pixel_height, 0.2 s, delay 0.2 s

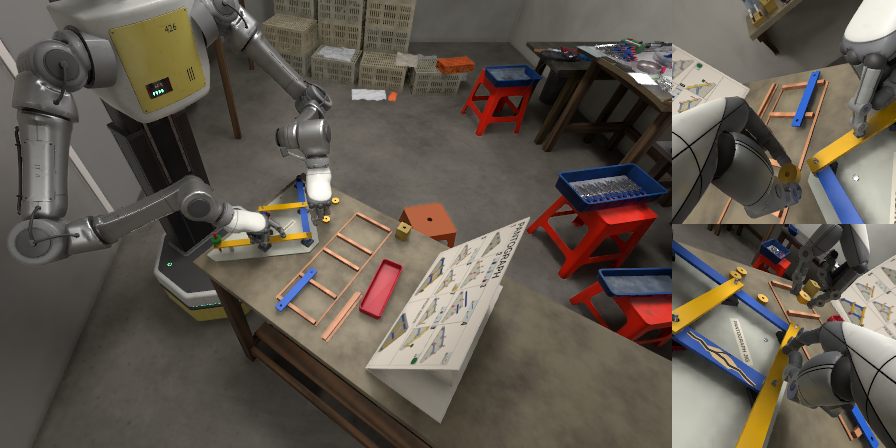R -198 773 606, 5 100 1, 99 -5 16, 0, tips 27 86 102, 31 119 130, 5 44 70, -11 41 64. L -41 727 664, 0 100 0, -15 0 99, 10, tips 15 -31 134, 17 -67 135, 7 -49 68, -11 -46 60. Base. Camera 822, 2 75 66, 100 -3 0

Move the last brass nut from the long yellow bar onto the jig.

R258244040498500505500t500500500i499487506m500500499r500500501 L335204084500500500490t500489497i501511496m500500500r500501500 B500500500
